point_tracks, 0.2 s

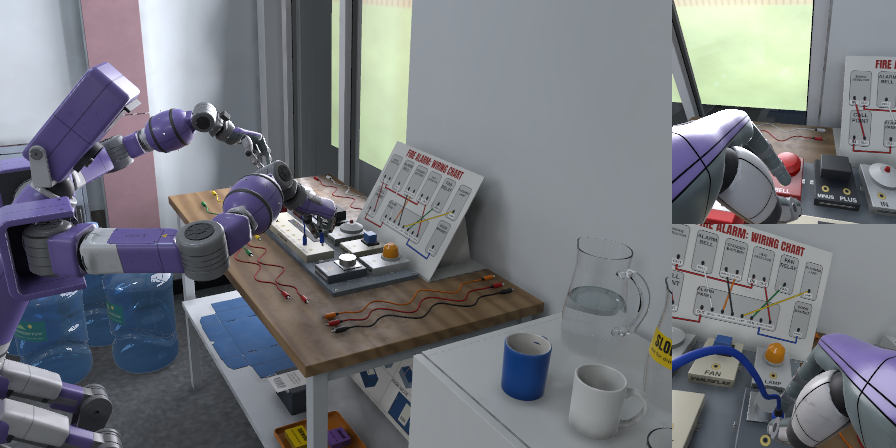R -36 22 1641, 4 77 64, 98 -14 11, 1, tips 15 35 124, 16 57 126, 7 45 63, -10 43 56. L -214 -179 1959, 47 88 3, -62 36 -70, 7, tips 15 -31 125, 16 -62 126, 6 -44 74, -10 -40 66. Base. Camera 1552, 1 -93 -36
0: (318.0, 193.8, 1.564)
1: (316.5, 232.5, 1.640)
2: (324.7, 231.3, 1.642)
3: (0.015, 0.035, 0.124)
4: (0.016, 0.057, 0.126)
5: (0.007, 0.045, 0.063)
6: (-0.010, 0.043, 0.056)
10: (244.2, 127.6, 1.955)
11: (260.2, 164.5, 1.949)
12: (266.5, 161.8, 1.968)
13: (0.015, -0.031, 0.125)
14: (0.016, -0.062, 0.126)
15: (0.006, -0.044, 0.074)
16: (-0.010, -0.040, 0.066)
base: (0.000, 0.000, 0.000)

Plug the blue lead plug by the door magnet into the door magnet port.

0: (326.4, 199.5, 1.551)
1: (322.4, 234.0, 1.637)
2: (330.6, 233.6, 1.638)
3: (0.016, 0.044, 0.122)
4: (0.017, 0.048, 0.123)
5: (0.007, 0.044, 0.063)
6: (-0.010, 0.042, 0.056)
13: (0.014, -0.031, 0.125)
